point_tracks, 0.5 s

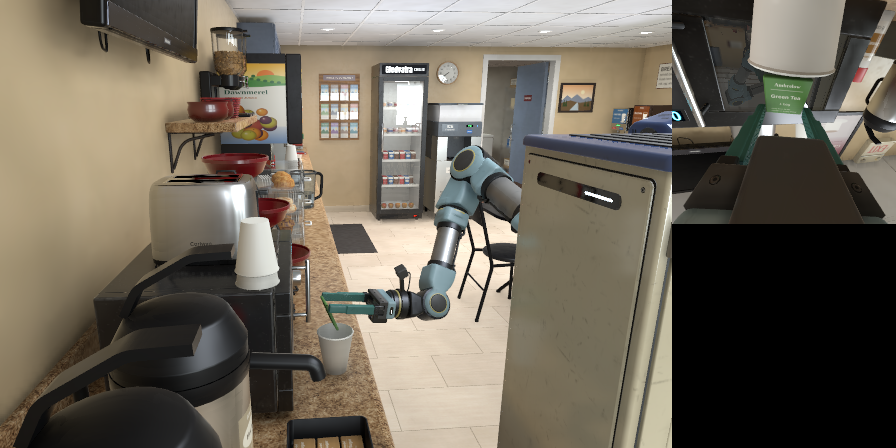R -12 171 1037, -96 -7 -29, 26 24 -93, 54. Camera 1502, 0 -97 -25
0: (380.6, 302.5, 1.071)
1: (325.4, 294.9, 1.072)
2: (333.9, 308.4, 1.002)

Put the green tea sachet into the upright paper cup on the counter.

0: (380.3, 312.4, 1.077)
1: (325.4, 304.8, 1.077)
2: (333.8, 318.9, 1.008)
